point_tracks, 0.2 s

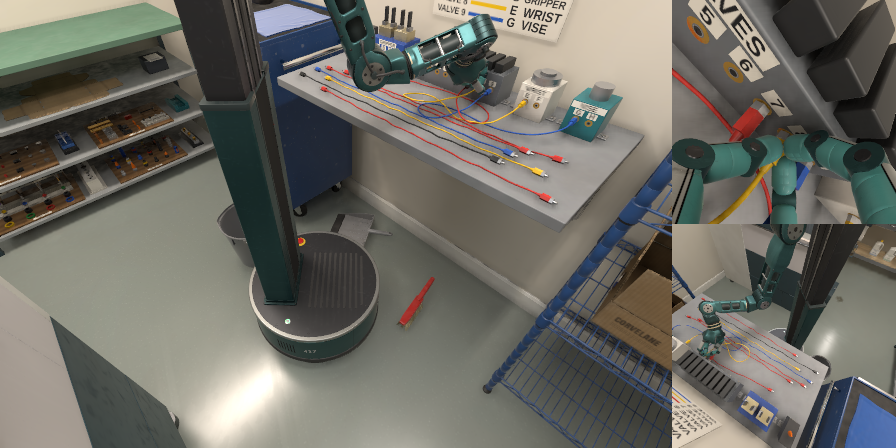R 422 -412 1008, 63 14 76, 76 10 -64, 4, tips 0 -10 147, 8 4 149, -10 6 149. Base. Camera 1391, -3 -69 -72
0: (463.8, 63.4, 0.916)
1: (473.5, 84.3, 1.015)
2: (481.8, 83.0, 1.000)
3: (0.000, -0.010, 0.147)
4: (0.008, 0.004, 0.149)
5: (-0.010, 0.006, 0.149)
base: (0.000, 0.000, 0.000)

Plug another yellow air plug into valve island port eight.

0: (465.3, 63.1, 0.919)
1: (474.0, 83.7, 1.020)
2: (484.4, 82.0, 1.001)
3: (0.000, 0.008, 0.136)
4: (0.011, 0.006, 0.151)
5: (0.018, -0.010, 0.126)
